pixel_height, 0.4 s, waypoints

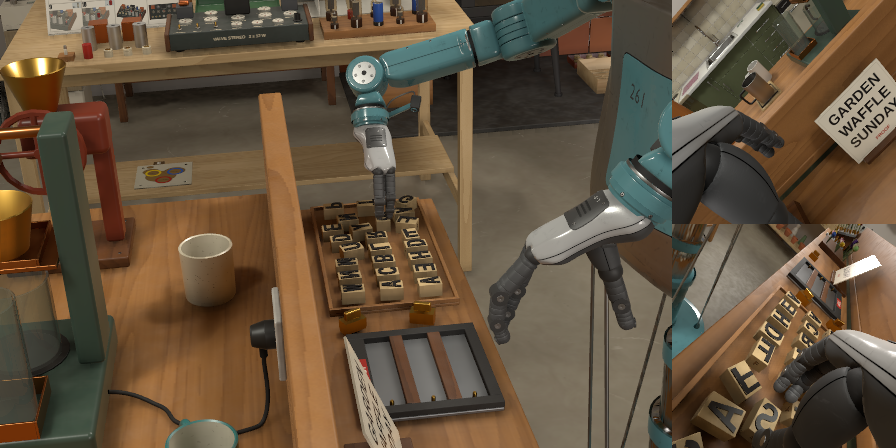R 43 803 1690, 0 100 0, 3 0 -100, 40, tips 15 20 124, 21 74 125, 4 75 125. L 187 541 866, 0 100 0, 100 0 2, 96, tips 15 12 123, 21 -106 124, 4 -106 125. Base. Camera 853, -2 44 90, 100 5 0

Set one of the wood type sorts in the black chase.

R383213032500499500501t500500500i500501500m500500500 L562320312 B500500500
